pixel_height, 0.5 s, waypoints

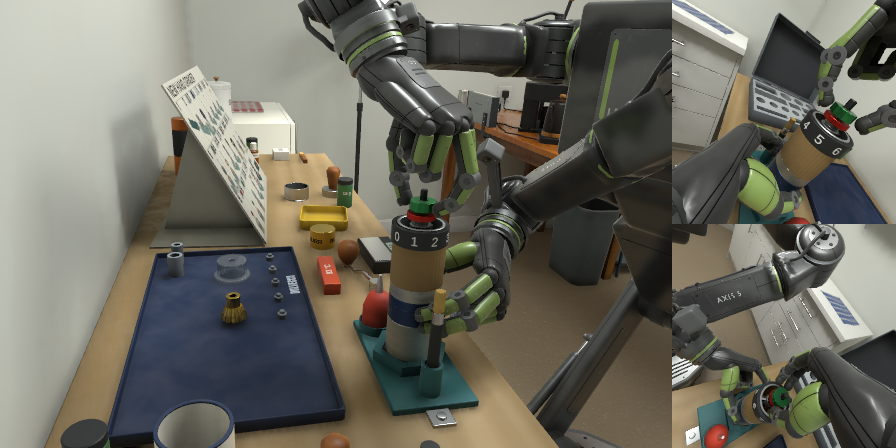R 95 156 502, 0 100 1, 79 1 -61, 28, tips 14 25 124, 24 68 125, 6 68 124, -10 43 56, -22 42 51. L 96 277 501, -88 39 -26, -29 0 96, 47, tips 15 -15 124, 24 -77 125, 7 -78 125, -10 -42 56, -22 -42 51. Base. Camera 350, 1 35 94, 100 -3 0

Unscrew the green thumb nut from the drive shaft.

R425195196499608500502t500499500i500502500m500502501r500499507l500498505 L416304071500500500485t500468492i498518496m498517495r500500500l501501501 B500500500
